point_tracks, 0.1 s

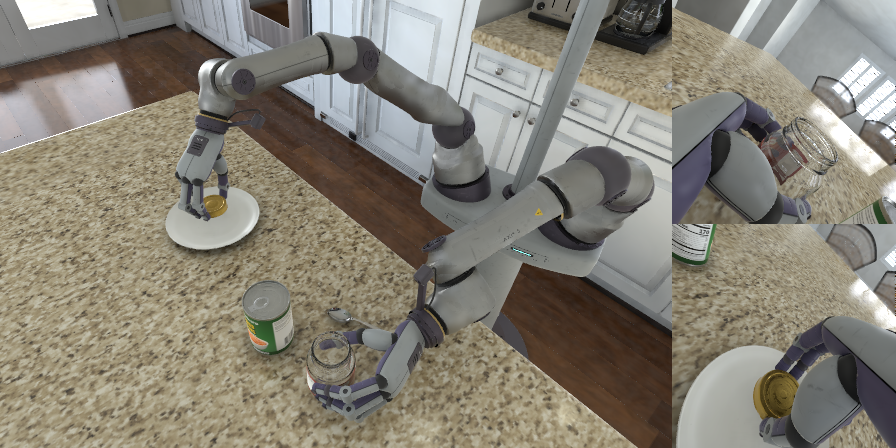R -257 -42 905, 0 72 69, -45 62 -64, 52, tips 16 16 137, 26 84 138, 6 86 138, -11 28 70. L -15 214 644, -97 13 21, 6 -70 72, 59, tips 16 -11 137, 26 -86 138, 5 -87 138, -15 -91 134. Camera 666, 1 -72 -70
0: (198.9, 154.9, 0.822)
1: (222.2, 192.8, 0.928)
2: (200.3, 213.3, 0.882)
3: (0.016, 0.016, 0.137)
4: (0.026, 0.084, 0.138)
5: (0.006, 0.086, 0.138)
6: (-0.011, 0.028, 0.070)
10: (406.0, 362.0, 0.619)
11: (326.8, 343.4, 0.673)
12: (322.7, 393.3, 0.616)
13: (0.016, -0.011, 0.137)
14: (0.026, -0.086, 0.138)
15: (0.005, -0.087, 0.138)
16: (-0.015, -0.091, 0.134)

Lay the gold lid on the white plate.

0: (196.8, 163.5, 0.844)
1: (217.9, 201.5, 0.945)
2: (199.7, 217.3, 0.909)
3: (0.017, 0.044, 0.131)
4: (0.025, 0.070, 0.136)
5: (0.005, 0.072, 0.134)
10: (403.6, 367.6, 0.628)
11: (325.1, 352.8, 0.676)
12: (321.8, 394.3, 0.629)
13: (0.016, -0.015, 0.137)
14: (0.026, -0.084, 0.138)
15: (0.005, -0.086, 0.138)
